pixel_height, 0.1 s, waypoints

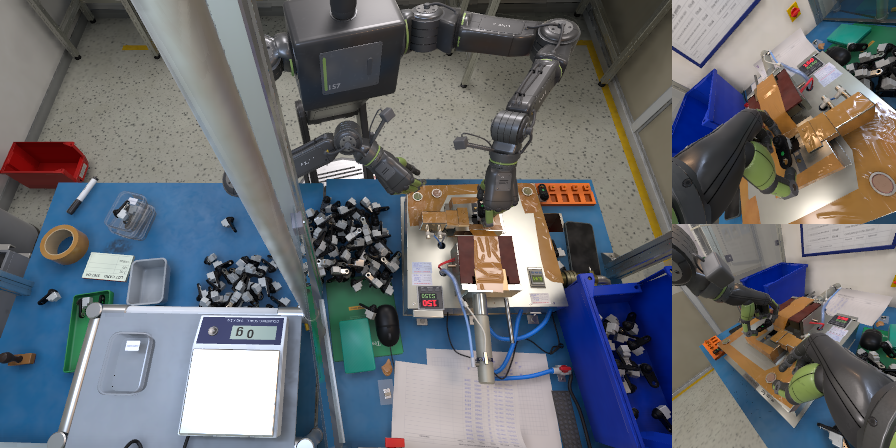R 189 843 512, 67 68 28, 40 -2 -92, 6, tips 15 32 124, 16 62 126, 7 43 74, -10 40 66, -21 39 59. L 340 863 425, 0 100 3, 0 -3 100, 34, tips 15 -13 112, 15 -79 110, 6 -45 64, -10 -42 58, -21 -41 52. Base. Camera 1014, -3 91 41, 100 3 0

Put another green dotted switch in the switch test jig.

R417179157515508502501t500500500i499501500m500500499r500500499l500500500 L480209152501500501485t501496500i501504499m500500500r501501501l501500500 B500501500
